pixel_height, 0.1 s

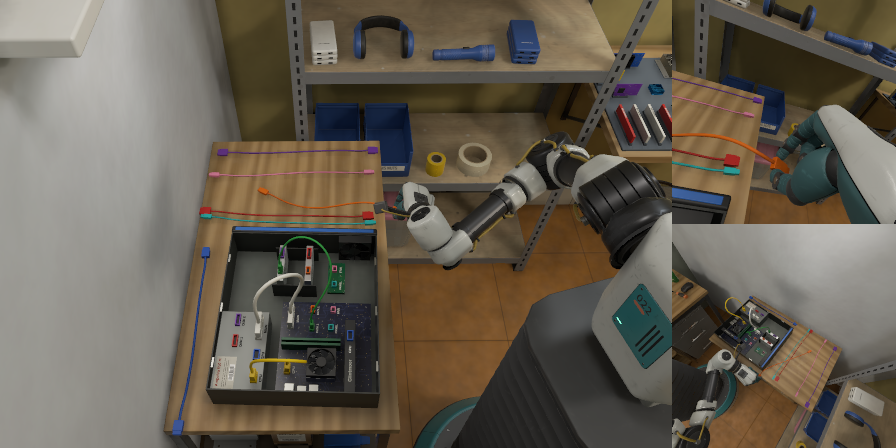R 145 1069 832, -27 91 31, 23 -25 94, 3, tips 14 33 123, 16 60 125, 7 44 67, -10 41 59, -22 40 54. Base. Camera 1215, 0 81 59, 100 0 0

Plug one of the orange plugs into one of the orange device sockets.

R394212144496498502497t500504499i500497499m500501499r500501499l500500500
